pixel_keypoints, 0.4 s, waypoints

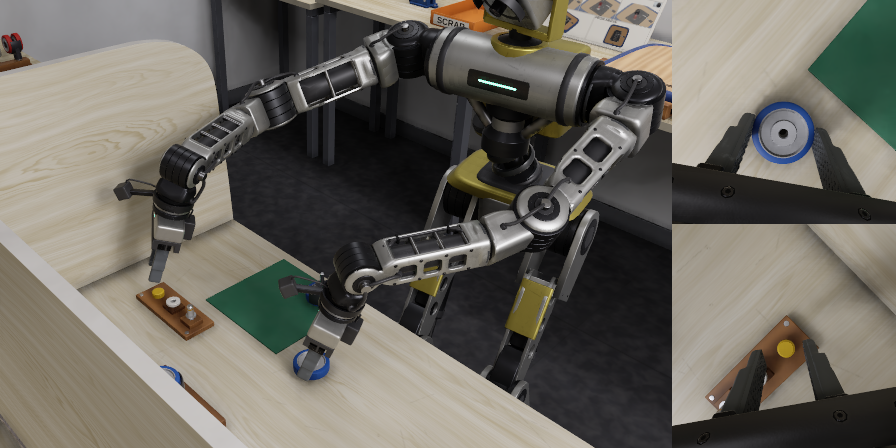R -322 78 1297, -33 83 45, -21 -53 82, 38. L -39 218 1177, -34 74 58, 30 -51 81, 58. Camera 835, 2 -85 -53

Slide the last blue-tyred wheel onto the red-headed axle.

R335479500 L501594485484650484468688492
